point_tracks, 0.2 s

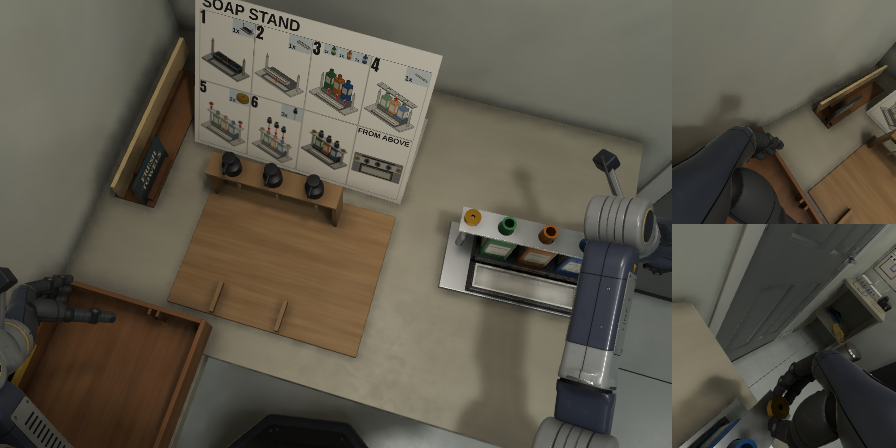R 463 42 968, 0 34 94, 99 -11 4, 19, tips 14 30 124, 24 64 125, 6 63 125, -10 42 56, -22 42 51. L -367 110 897, 60 -2 80, 75 36 -56, 96, tips 15 12 123, 21 -106 124, 4 -106 125, -13 -107 122, -28 -104 102. Base. Camera 1072, -1 -35 -94
0: (667.2, 223.9, 0.855)
1: (616.6, 251.2, 0.967)
2: (640.6, 248.4, 0.969)
3: (0.014, 0.030, 0.124)
4: (0.024, 0.064, 0.125)
5: (0.006, 0.063, 0.125)
6: (-0.010, 0.042, 0.056)
7: (-0.022, 0.042, 0.051)
10: (-1.5, 309.0, 0.801)
11: (105.3, 316.1, 0.864)
12: (63.9, 282.1, 0.929)
13: (0.015, 0.012, 0.123)
14: (0.021, -0.106, 0.124)
15: (0.004, -0.106, 0.125)
16: (-0.013, -0.107, 0.122)
17: (-0.028, -0.104, 0.102)
base: (0.000, 0.000, 0.000)

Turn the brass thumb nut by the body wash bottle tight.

0: (666.3, 222.3, 0.856)
1: (621.0, 246.9, 0.969)
2: (636.5, 251.3, 0.967)
3: (0.017, 0.040, 0.122)
4: (0.023, 0.060, 0.124)
5: (0.006, 0.058, 0.123)
6: (-0.010, 0.043, 0.056)
7: (-0.021, 0.041, 0.052)
10: (-1.7, 308.7, 0.801)
11: (105.1, 315.8, 0.864)
12: (63.8, 281.9, 0.929)
